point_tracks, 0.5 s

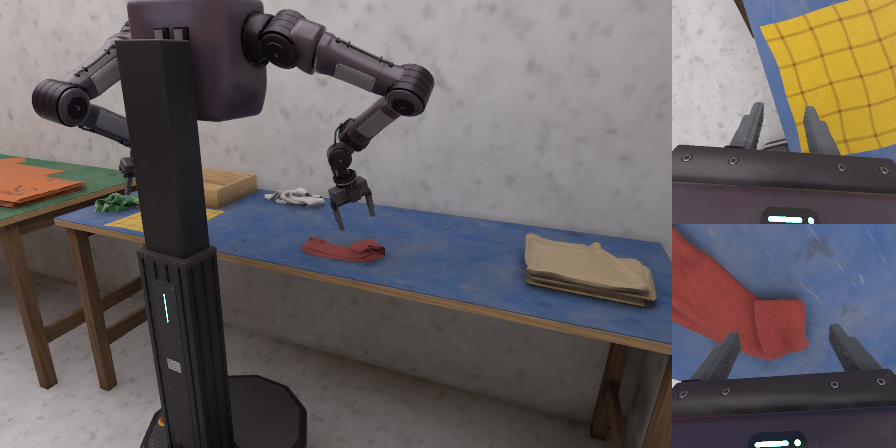R 64 -14 1396, 26 85 45, 88 -40 25, 96. L -662 -113 1513, -38 73 57, 71 -16 68, 43. Base. Camera 576, 0 -94 -35
0: (345.9, 183.2, 1.342)
1: (339.1, 226.0, 1.381)
2: (372.1, 210.8, 1.411)
10: (140.1, 159.5, 1.444)
11: (144.6, 187.8, 1.534)
12: (125.3, 189.8, 1.491)
base: (0.000, 0.000, 0.000)

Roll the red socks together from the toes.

0: (346.5, 184.9, 1.332)
1: (338.8, 227.9, 1.369)
2: (372.8, 213.7, 1.396)
10: (140.0, 159.5, 1.445)
11: (144.6, 187.8, 1.534)
12: (125.3, 189.8, 1.491)
